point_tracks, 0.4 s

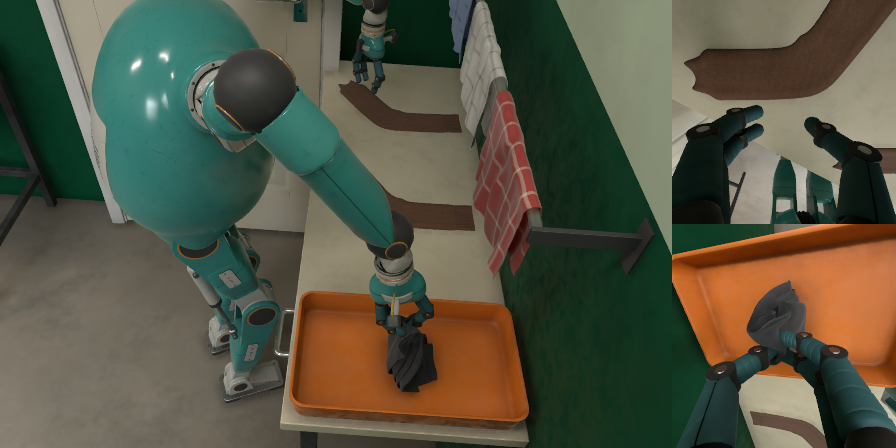R 118 175 1004, 17 68 71, -98 6 18, 0, tips 0 -14 145, 12 3 146, -12 1 147. L 88 -387 1572, -4 69 72, 48 64 -59, 45, tips 0 32 146, 12 -31 147, -12 -31 147. Base. Camera 1760, 4 -69 -72
0: (395.8, 281.6, 0.919)
1: (408.4, 323.3, 1.003)
2: (396.9, 323.7, 1.006)
3: (0.000, -0.014, 0.145)
4: (0.012, 0.003, 0.146)
5: (-0.012, 0.001, 0.147)
10: (370.9, 40.7, 1.485)
11: (373.6, 87.3, 1.552)
12: (361.3, 75.3, 1.591)
13: (0.000, 0.032, 0.146)
14: (0.012, -0.031, 0.147)
15: (-0.012, -0.031, 0.147)
base: (0.000, 0.000, 0.000)

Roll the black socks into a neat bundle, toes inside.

0: (420.3, 255.1, 0.886)
1: (425.4, 300.9, 0.972)
2: (413.4, 301.1, 0.974)
3: (0.000, 0.008, 0.134)
4: (0.012, -0.013, 0.138)
5: (-0.012, -0.017, 0.137)
10: (371.0, 40.7, 1.485)
11: (373.6, 87.3, 1.552)
12: (361.3, 75.3, 1.591)
13: (0.000, 0.032, 0.145)
